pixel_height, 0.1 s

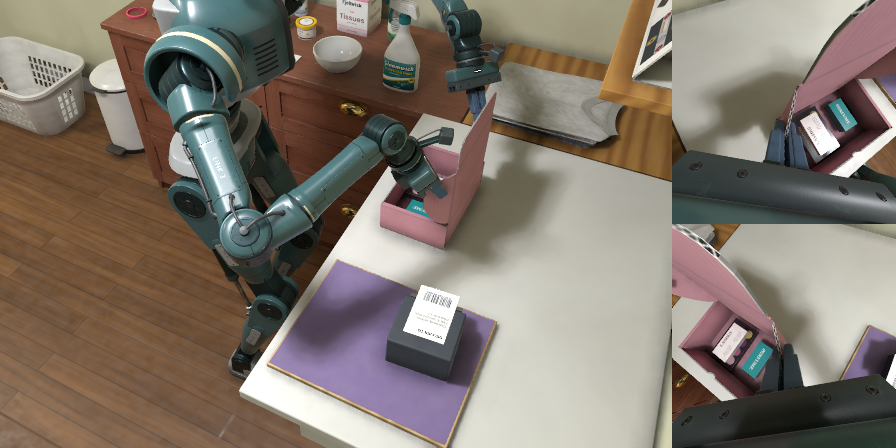R 196 845 885, 57 81 16, 27 -1 -96, 3. L 316 847 1119, 21 81 -55, -94 1 -35, 3. Base. Camera 1027, -1 73 69, 100 1 0

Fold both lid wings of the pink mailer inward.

R438186182501528501502 L476120179500472501502 B500500500
